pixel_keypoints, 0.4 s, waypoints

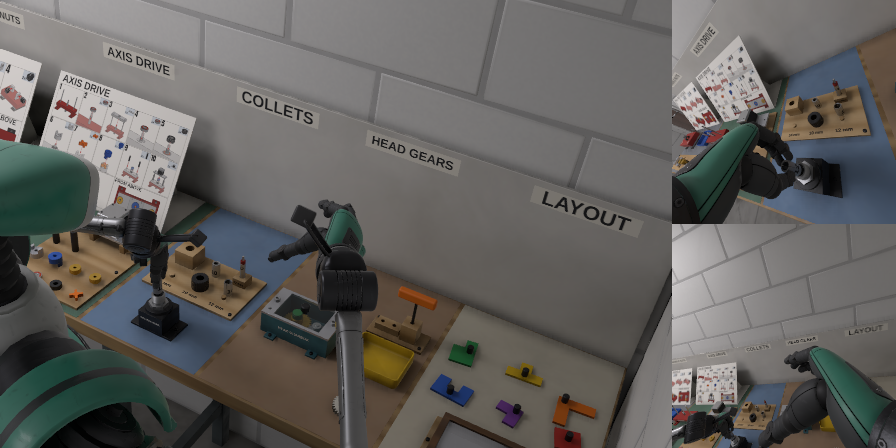R -50 11 1151, -62 2 78, 62 -60 50, 96, tips 15 -12 123, 21 106 124, 4 106 125, -13 107 122, -28 104 102. L -361 109 1578, -11 81 57, 8 58 -81, 13, tips 15 -34 125, 24 -61 125, 6 -61 125, -10 -42 59, -22 -40 54. Base. Camera 1148, 10 -82 -57

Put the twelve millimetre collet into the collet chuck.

Rt500500500 L321511502322587505322577498t500494498i499503499m500504499r500500500l500500500 B500500500
